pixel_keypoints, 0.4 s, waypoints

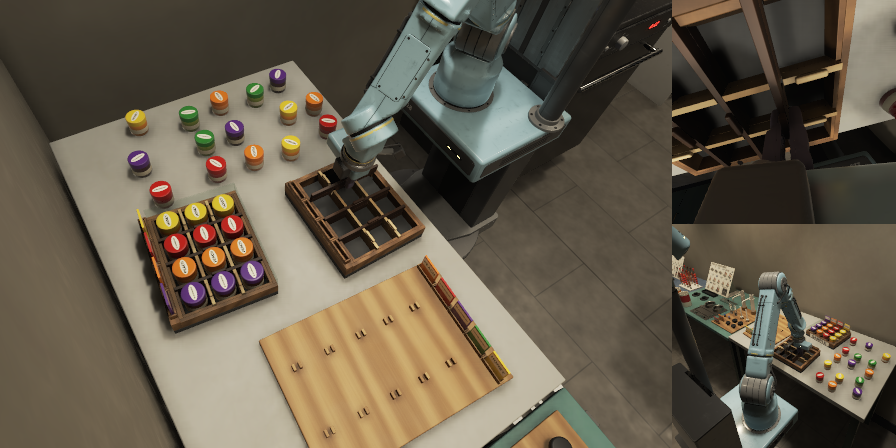R 26 -91 1024, -17 43 89, -52 -80 29, 5. Base. Camera 861, 9 -54 -84

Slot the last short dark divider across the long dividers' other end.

R519379508514440503509430503 B500500500
